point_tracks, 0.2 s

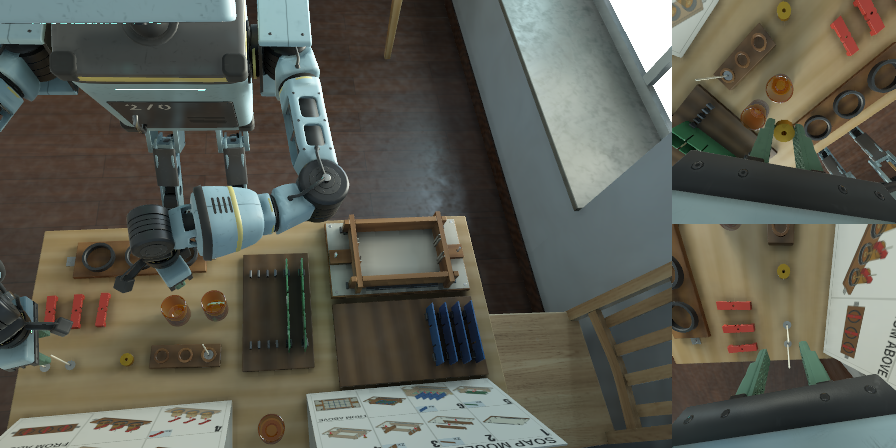R -549 229 899, -11 45 88, 28 87 -41, 42. L -329 108 983, -10 46 88, -63 -72 30, 26. Base. Camera 1914, 11 -45 -88
0: (10.3, 329.1, 0.793)
1: (41.0, 329.8, 0.912)
2: (41.9, 362.0, 0.887)
10: (161.1, 252.1, 0.877)
11: (167.9, 267.4, 0.989)
12: (179.7, 284.4, 0.976)
base: (0.000, 0.000, 0.000)

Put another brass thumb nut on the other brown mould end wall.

0: (47.6, 328.9, 0.807)
1: (73.1, 329.8, 0.925)
2: (74.9, 361.4, 0.900)
10: (179.7, 248.8, 0.884)
11: (186.9, 269.3, 0.992)
12: (193.4, 275.6, 0.988)
